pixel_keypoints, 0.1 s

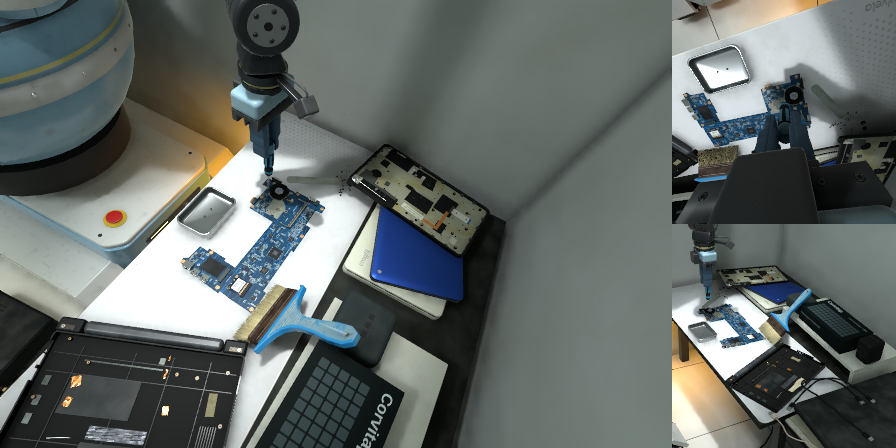R -122 -138 611, -14 56 82, 50 -67 55, 17. Camera 595, 17 -54 -82

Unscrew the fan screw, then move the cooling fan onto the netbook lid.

R430288506425382513436378493
